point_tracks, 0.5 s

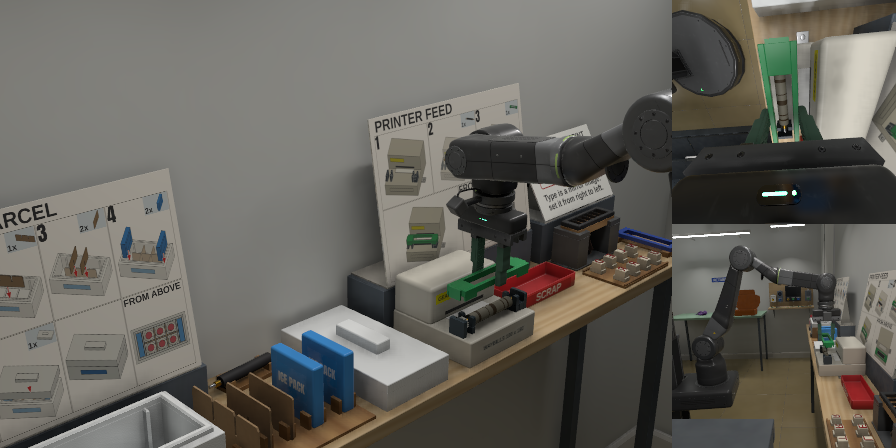R 263 86 1589, 1 93 36, -68 -26 68, 39. Camera 780, -1 -94 -35
0: (492.1, 207.4, 1.547)
1: (502.1, 278.2, 1.569)
2: (474.8, 268.2, 1.610)

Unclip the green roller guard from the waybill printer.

0: (455.3, 191.0, 1.599)
1: (457.0, 256.7, 1.634)
2: (448.3, 253.5, 1.648)
